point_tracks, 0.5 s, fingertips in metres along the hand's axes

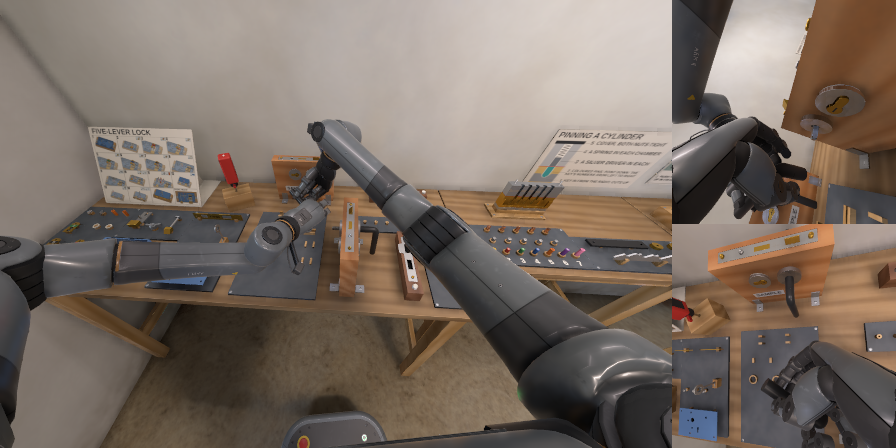R -112 -85 682, -73 68 0, 18 19 97, 13, tips 17 31 123, 25 60 124, 6 61 124, -14 42 57. L -62 -19 669, -1 -2 100, -74 67 0, 34, tips 16 -22 124, 26 -72 125, 6 -72 125, -13 -40 66. Base. Camera 612, 0 -70 -71
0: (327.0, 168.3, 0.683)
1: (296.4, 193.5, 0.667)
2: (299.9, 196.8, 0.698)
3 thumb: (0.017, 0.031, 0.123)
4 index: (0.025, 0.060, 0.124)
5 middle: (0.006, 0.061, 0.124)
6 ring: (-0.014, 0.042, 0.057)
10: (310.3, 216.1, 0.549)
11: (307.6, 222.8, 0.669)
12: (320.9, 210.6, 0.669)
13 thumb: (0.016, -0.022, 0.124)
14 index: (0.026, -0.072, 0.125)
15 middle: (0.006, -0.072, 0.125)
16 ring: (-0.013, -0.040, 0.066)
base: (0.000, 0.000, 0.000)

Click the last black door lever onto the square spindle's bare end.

0: (327.0, 168.1, 0.682)
1: (297.1, 194.0, 0.672)
2: (299.3, 196.1, 0.692)
3 thumb: (0.022, 0.065, 0.107)
4 index: (0.024, 0.042, 0.117)
5 middle: (0.006, 0.045, 0.116)
6 ring: (-0.013, 0.042, 0.057)
10: (310.7, 216.5, 0.553)
11: (308.6, 222.3, 0.673)
12: (320.3, 211.6, 0.673)
13 thumb: (0.016, -0.026, 0.124)
14 index: (0.025, -0.067, 0.125)
15 middle: (0.006, -0.068, 0.124)
16 ring: (-0.013, -0.040, 0.067)
